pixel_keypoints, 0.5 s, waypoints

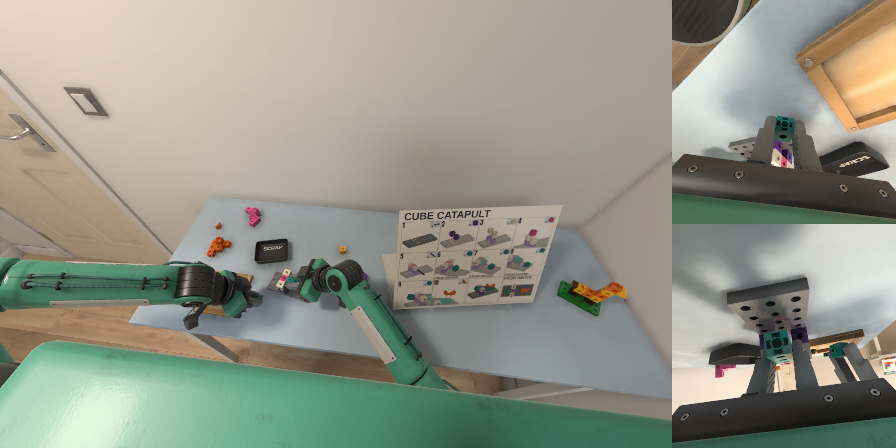R -129 172 720, -72 21 66, -33 72 -60, 19. L -229 212 685, 31 41 86, -59 -63 51, 20. Base. Head 6 50. Camera 1486, 0 -64 -77

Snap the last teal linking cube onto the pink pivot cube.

R483580502458580493455588509 L400548577427575536425588536
